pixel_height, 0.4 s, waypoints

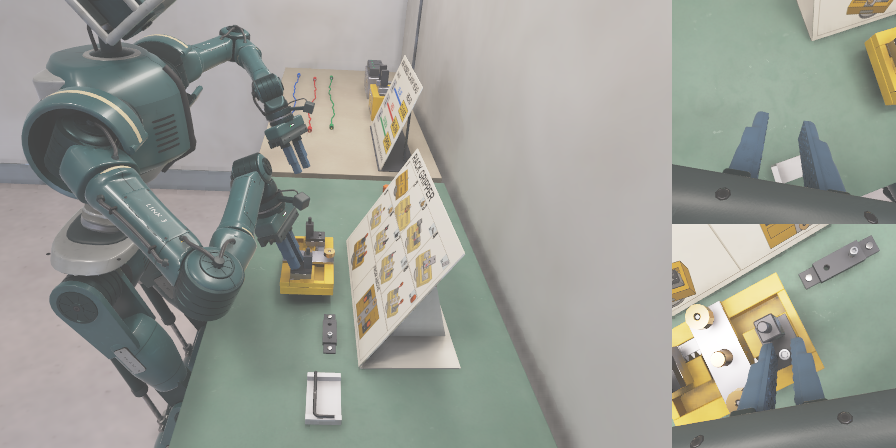R -57 605 829, 41 91 -10, -25 0 -97, 14. L -65 546 1160, 41 89 -21, -49 2 -87, 29. Base. Camera 705, 2 53 85, 100 -5 0

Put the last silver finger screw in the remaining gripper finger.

R291243147500497502516
